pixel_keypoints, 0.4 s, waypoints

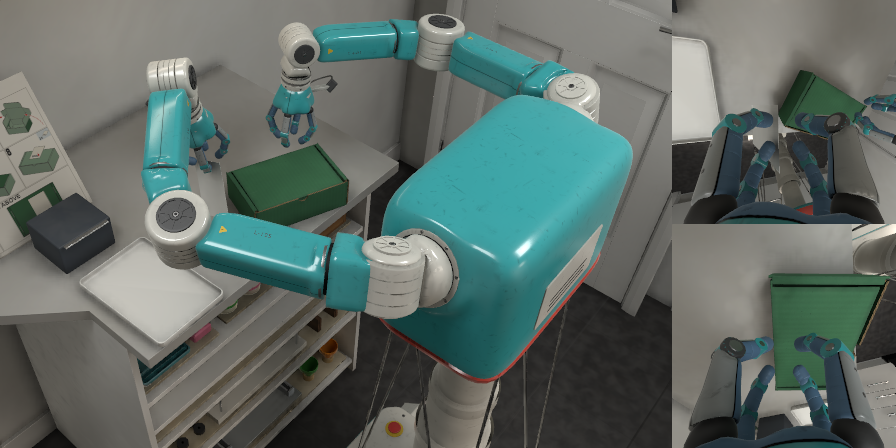R -97 -187 1662, -12 75 65, -26 61 -75, 36, tips 0 -25 123, 24 0 123, 0 24 123, -24 0 123. L -246 -128 1484, 12 53 84, -21 -81 54, 35, tips 0 25 123, 25 0 123, 0 -23 122, -23 0 122. Base. Camera 1164, 3 -71 -70

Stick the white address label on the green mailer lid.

R465280499463343499454365495t500498500i502500500m500502500r498500500 L355333502369388496371408503t500492497i485500495m500513496r513500496 B500500500
